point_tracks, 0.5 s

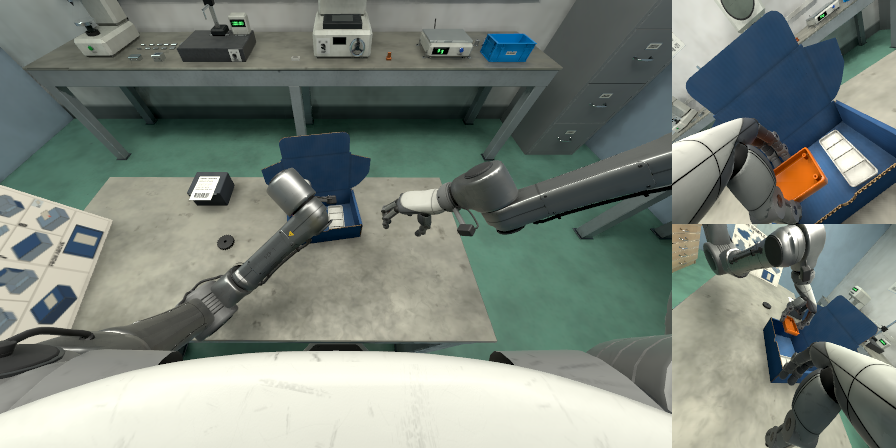R 185 11 618, 0 55 84, -90 -36 24, 69, tips 12 8 134, 26 94 136, 7 93 135, -11 44 71. L -91 -45 692, -1 56 83, 11 83 -55, 49, tips 12 -11 134, 26 -76 135, 7 -77 135, -11 -46 60. Base. Head 0 56. Camera 676, 0 -56 -83
0: (414.8, 199.3, 0.518)
1: (417.8, 233.1, 0.608)
2: (386.5, 221.2, 0.629)
3: (0.012, 0.008, 0.134)
4: (0.026, 0.094, 0.136)
5: (0.007, 0.093, 0.135)
6: (-0.011, 0.044, 0.071)
10: (301.0, 180.9, 0.592)
11: (306.1, 217.7, 0.673)
12: (305.3, 199.9, 0.711)
13: (0.012, -0.011, 0.134)
14: (0.026, -0.076, 0.135)
15: (0.007, -0.077, 0.135)
16: (-0.011, -0.046, 0.060)
base: (0.000, 0.000, 0.000)
head: (0.000, 0.978)

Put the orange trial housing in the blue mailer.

0: (414.2, 199.2, 0.518)
1: (417.4, 233.0, 0.607)
2: (385.9, 221.1, 0.629)
10: (302.3, 187.5, 0.650)
11: (307.0, 218.9, 0.734)
12: (306.5, 205.8, 0.765)
13: (0.013, -0.025, 0.133)
14: (0.025, -0.070, 0.134)
15: (0.006, -0.070, 0.133)
